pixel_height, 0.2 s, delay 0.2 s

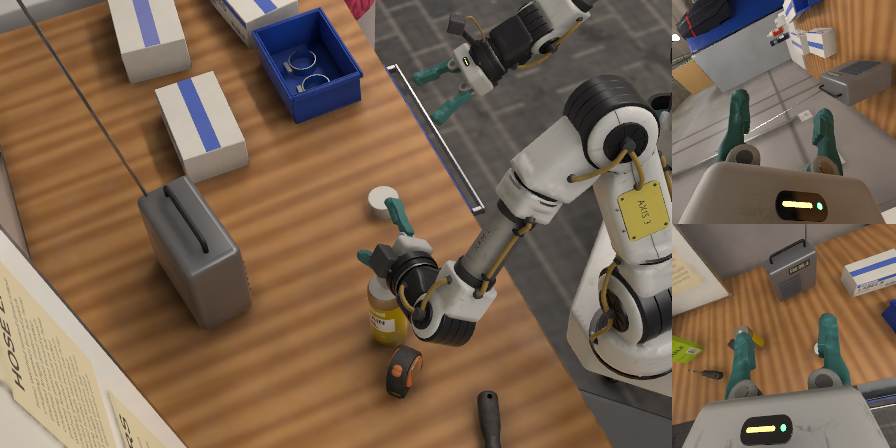R 49 1260 1198, -85 46 -25, -28 -1 96, 72. L -32 1225 918, -39 23 89, -48 77 -41, 72. Camera 1601, -6 79 61, 100 8 0

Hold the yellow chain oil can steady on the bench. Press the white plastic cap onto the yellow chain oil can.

R420110288503506484500 L384251319537497447500
